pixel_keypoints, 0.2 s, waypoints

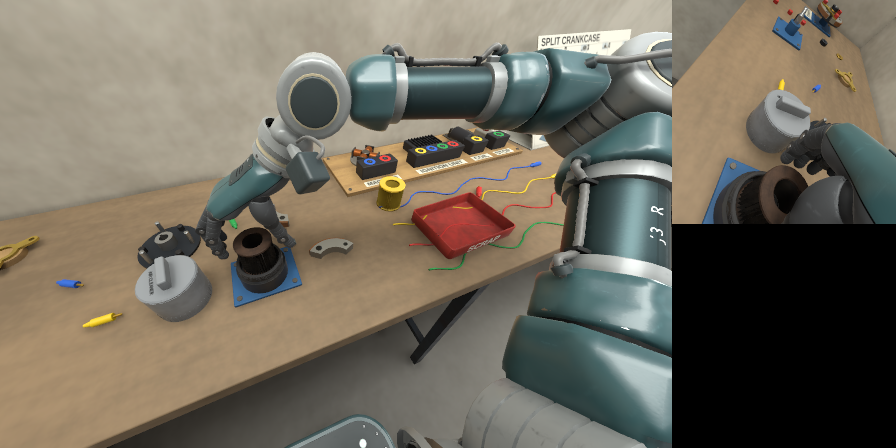R -122 31 349, 0 71 71, -98 13 -13, 85, tips 15 -4 124, 21 93 125, 4 99 125, -13 99 122, -28 99 105. Base. Head -20 45. Camera 353, 0 -71 -71

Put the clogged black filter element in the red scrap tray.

R393429502453523502384537502t500500500i500495500m500495500r500495500l500497501 B500500500 E503500
